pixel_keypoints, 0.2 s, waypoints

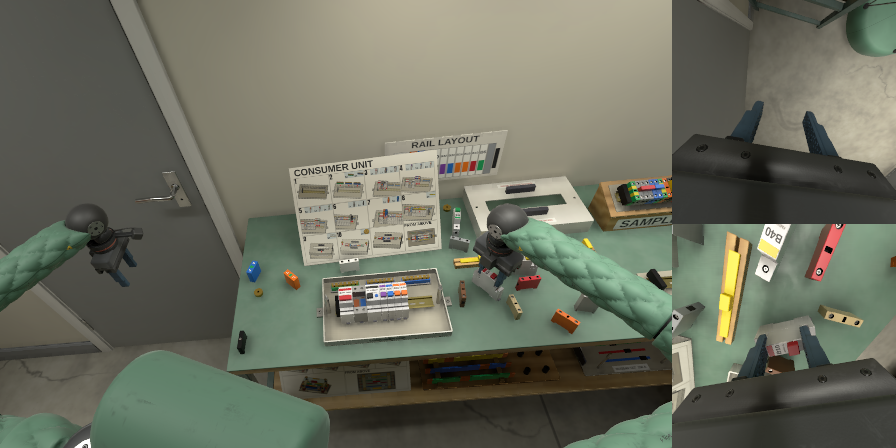R 412 138 1086, 10 67 73, 59 55 -59, 44. L -574 135 1125, 9 68 73, 4 73 -68, 56. Camera 992, -10 -67 -73

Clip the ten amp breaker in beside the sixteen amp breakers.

R658506448641542451658562455 L271530499288588500297555500
